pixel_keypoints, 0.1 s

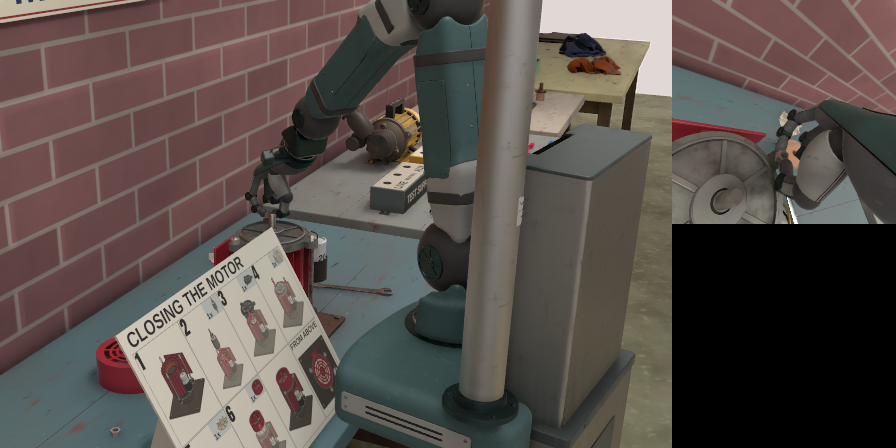R -116 -10 1577, -5 94 32, -55 -30 78, 0, tips 11 36 106, 25 55 108, 6 44 68. Base. Camera 720, 2 -94 -34

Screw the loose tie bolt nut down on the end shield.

Rt505503498i496496497m500500500 B500500500
